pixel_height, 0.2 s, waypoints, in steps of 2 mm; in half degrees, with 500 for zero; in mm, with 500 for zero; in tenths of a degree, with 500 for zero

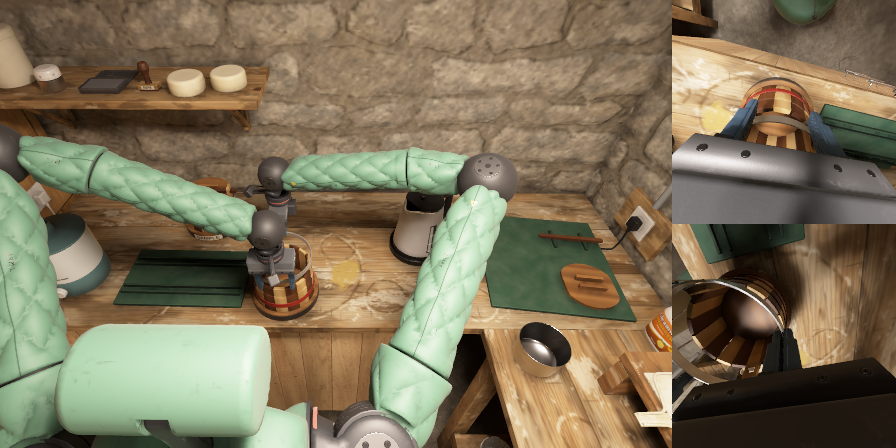R -156 780 769, 0 100 1, 0 -1 100, 2. L -156 790 584, 0 100 3, -100 0 0, 70. Base. Camera 1873, 0 70 71, 100 0 0

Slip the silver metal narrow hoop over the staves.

R283234539499499500498 L276285533500500500500 B500500500
